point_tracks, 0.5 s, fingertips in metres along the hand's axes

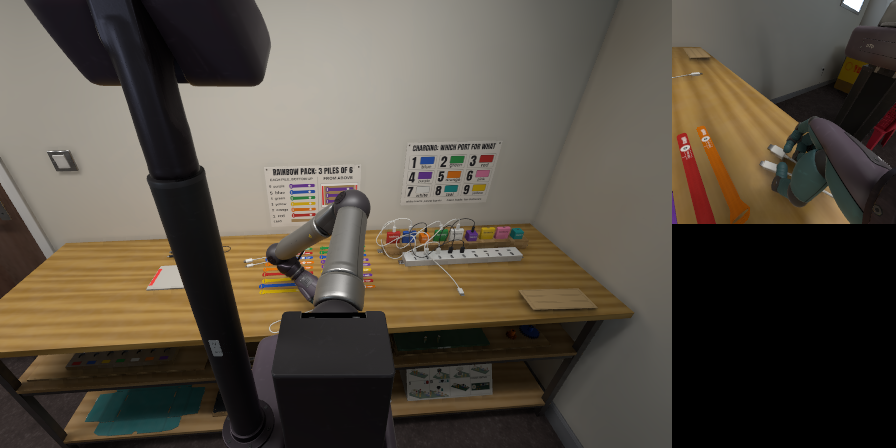R -26 258 1096, 46 63 63, 57 33 -75, 7, tips 18 31 106, 18 63 108, 6 43 74, -10 40 66, -21 39 59. Base. Camera 823, 0 -85 -52
0: (310.0, 278.6, 1.021)
1: (325.4, 294.2, 1.106)
2: (329.6, 298.0, 1.086)
3 thumb: (0.018, 0.031, 0.106)
4 index: (0.018, 0.063, 0.108)
5 middle: (0.006, 0.043, 0.074)
6 ring: (-0.010, 0.040, 0.066)
7 little: (-0.021, 0.039, 0.059)
base: (0.000, 0.000, 0.000)

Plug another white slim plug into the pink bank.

0: (313.2, 283.5, 1.049)
1: (327.1, 297.5, 1.137)
2: (331.9, 300.9, 1.118)
6 ring: (-0.010, 0.041, 0.066)
